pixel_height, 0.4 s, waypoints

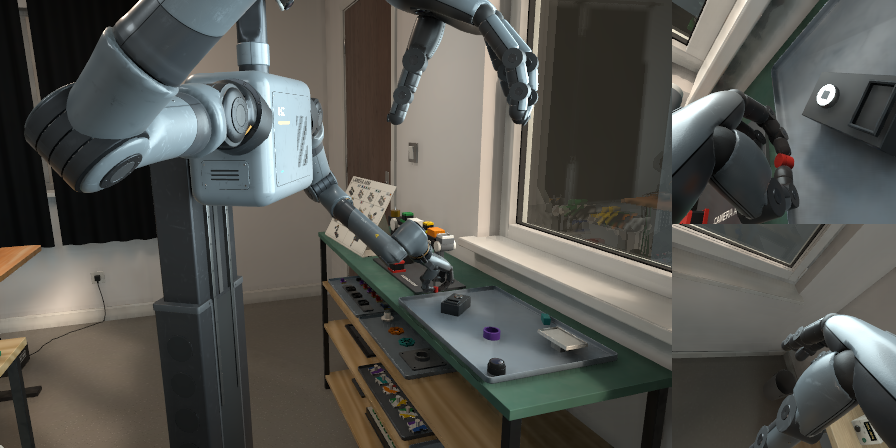R 117 -8 473, 0 100 0, 91 0 -42, 96, tips 17 -13 122, 29 106 123, 6 107 125, -18 107 121. L 274 482 1291, -7 96 27, -88 6 -46, 2, tips 17 -32 107, 25 -57 109, 6 -44 65, -13 -42 58. Base. Camera 515, 0 21 98, 100 2 0

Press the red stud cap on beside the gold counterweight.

R455109523t500500500 L424293034500486500498t500497499i500504498m500500500r500500500 B500500500
